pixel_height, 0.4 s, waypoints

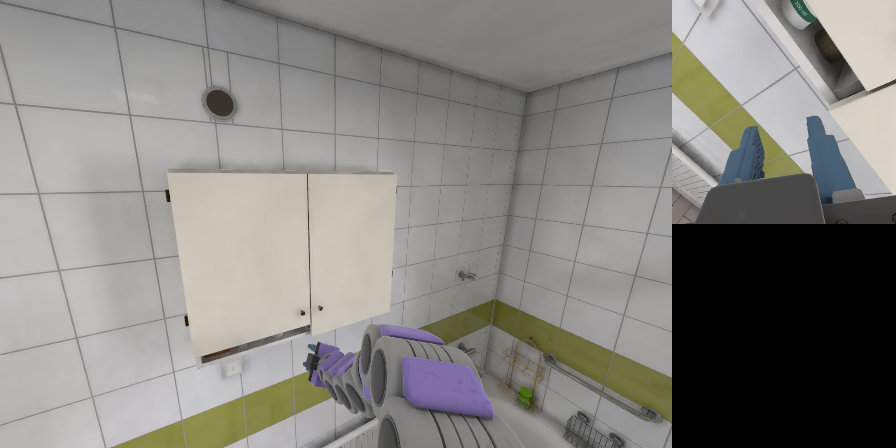R -77 537 596, -46 44 77, 24 -77 59, 38. Base. Camera 1132, 0 20 98, 100 0 0

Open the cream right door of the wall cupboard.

R328314697555506508500 B500500500
